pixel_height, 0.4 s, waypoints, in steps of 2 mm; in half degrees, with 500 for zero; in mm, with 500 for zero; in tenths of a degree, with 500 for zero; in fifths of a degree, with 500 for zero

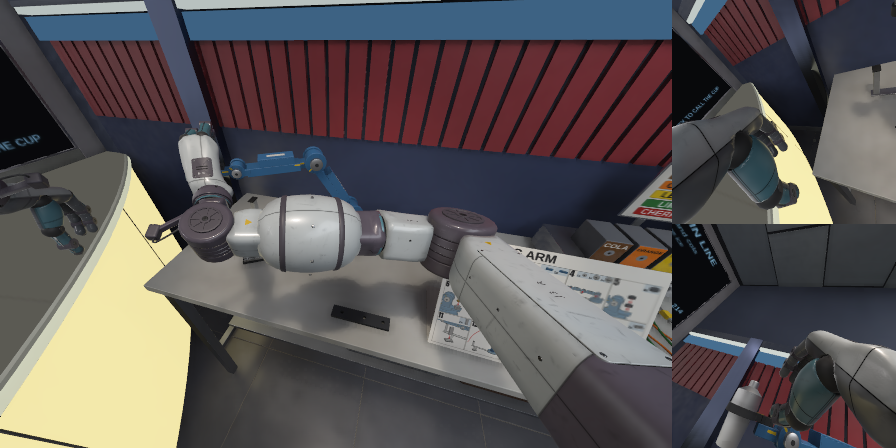R -308 212 519, -33 30 89, -2 -95 32, 48, tips 22 24 153, 30 92 154, 6 92 154. L -604 358 394, 0 100 0, 45 0 -89, 58, tips 21 -19 153, 30 -97 155, 5 -98 154. Base. Head 3 39. Camera 1483, 0 63 78, 100 0 0

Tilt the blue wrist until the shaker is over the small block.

R212172613514507495499t500500500m500500500 L076241557500499500499t500500500i500499500m500500500 B500500500
